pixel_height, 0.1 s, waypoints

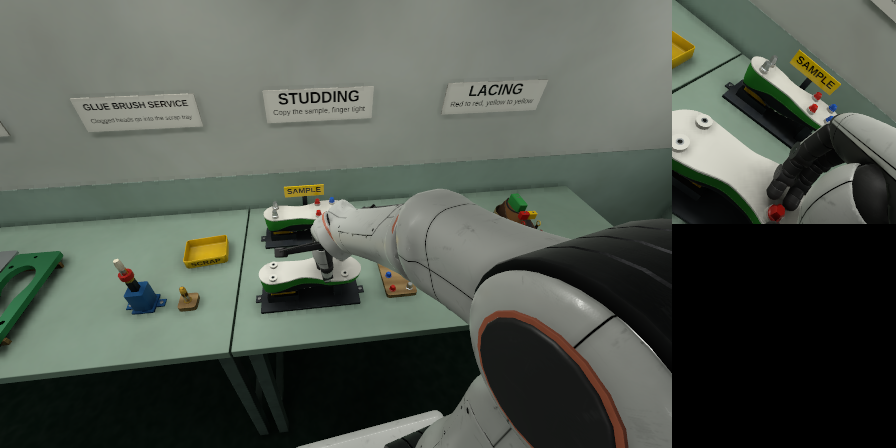R -26 618 516, 1 100 0, -14 1 99, 22, tips 21 45 176, 34 88 178, 9 88 178, -14 57 94, -31 56 84. Base. Camera 761, 0 67 75, 100 0 0

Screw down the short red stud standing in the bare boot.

R325268144500484500501t500500500i500501500m500501500r500500500l501500500 B500500500
